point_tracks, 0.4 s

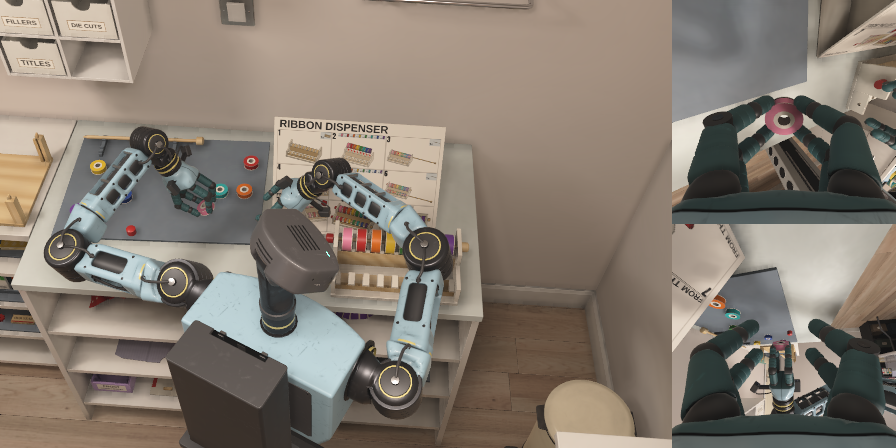R -157 -31 1812, -67 36 65, -21 75 -63, 50, tips 19 -33 131, 19 33 131, -19 33 131, -19 -33 131. L -323 -47 1861, 45 63 63, 88 -19 -44, 19, tips 19 17 130, 19 -18 130, -19 -18 131, -19 18 131. Base. Camera 1544, 2 -63 -77
0: (301.4, 190.3, 1.735)
1: (272.8, 199.4, 1.835)
2: (265.2, 221.1, 1.790)
3: (0.019, -0.033, 0.131)
4: (0.019, 0.033, 0.131)
5: (-0.019, 0.033, 0.131)
6: (-0.019, -0.033, 0.131)
10: (174.2, 171.0, 1.784)
11: (209.4, 202.2, 1.852)
12: (196.7, 205.5, 1.869)
13: (0.019, 0.017, 0.130)
14: (0.019, -0.018, 0.130)
15: (-0.019, -0.018, 0.131)
16: (-0.019, 0.018, 0.131)
base: (0.000, 0.000, 0.000)

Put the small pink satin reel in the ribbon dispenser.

0: (296.6, 190.5, 1.735)
1: (268.3, 199.2, 1.835)
2: (260.3, 221.0, 1.791)
3: (0.019, -0.034, 0.131)
5: (-0.019, 0.033, 0.132)
10: (200.2, 172.6, 1.758)
11: (242.4, 200.4, 1.804)
12: (236.3, 204.1, 1.820)
13: (0.018, 0.005, 0.126)
14: (0.019, 0.002, 0.122)
15: (-0.019, 0.002, 0.121)
16: (-0.019, -0.002, 0.122)
